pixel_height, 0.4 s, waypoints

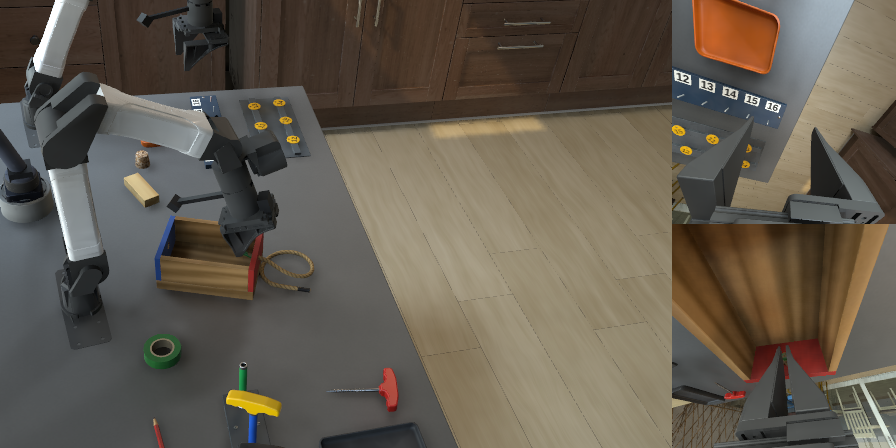R -88 1009 1064, 33 94 -6, 6 4 100, 7. L -273 950 1643, 0 100 -2, -38 1 92, 75. Camera 1075, 6 66 75, 100 -9 0

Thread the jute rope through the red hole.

R212248061501501507493 L182057125
